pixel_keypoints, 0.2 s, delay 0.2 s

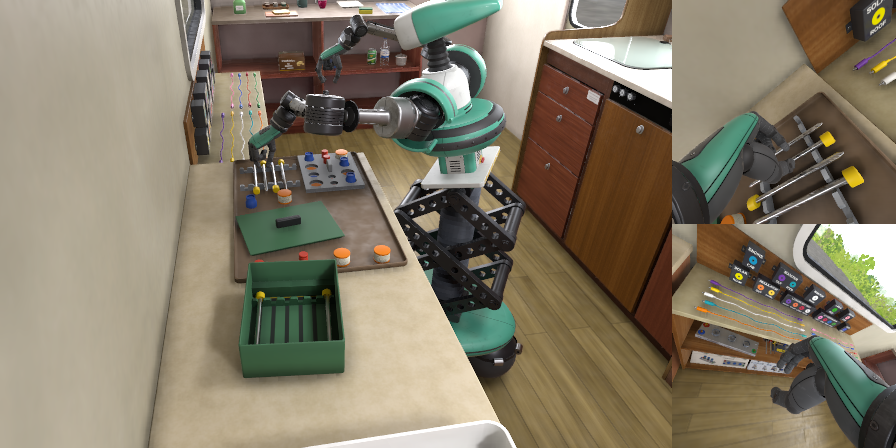R -25 -545 1961, 0 84 54, -97 -14 21, 30, tips 15 25 124, 24 69 125, 7 69 125, -10 40 66, -21 39 60. L -230 -190 1648, 0 84 54, 99 -9 14, 5, tips 15 -33 125, 16 -61 126, 6 -44 74, -10 -40 66, -21 -39 60. Base. Camera 779, 0 -84 -54

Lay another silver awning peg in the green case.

R492234500500284499485282501t500500500i500500500m500500500r500500500l500500500 L425363506432416506424416506t500500500i499500500m500500500r500500500l500500500 B500500500
